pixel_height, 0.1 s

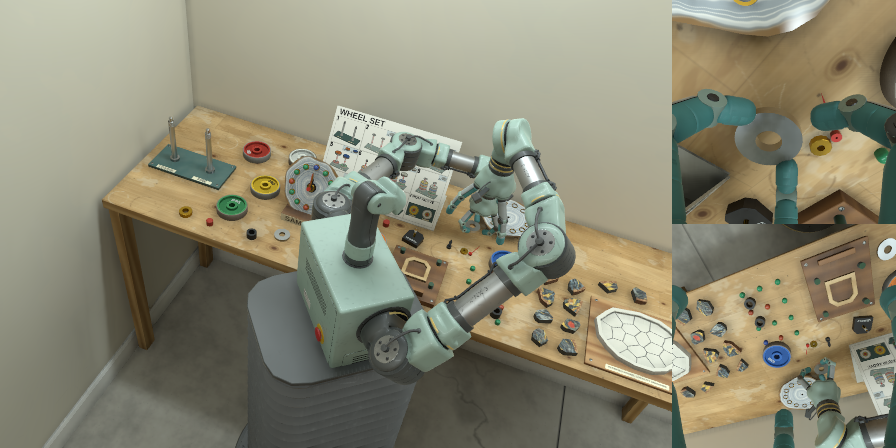R 459 1012 1093, 0 100 0, -33 0 95, 142, tips 0 -82 147, 71 41 147, -71 41 147. L 580 1358 1405, 0 100 0, 79 0 -61, 48, tips 0 30 136, 30 -13 136, -30 -15 136. Base. Camera 1409, 7 70 71, 100 -10 0

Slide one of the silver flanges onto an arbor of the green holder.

R483215397 L474228053500502500485t500500500i491501498m509502497 B500500500
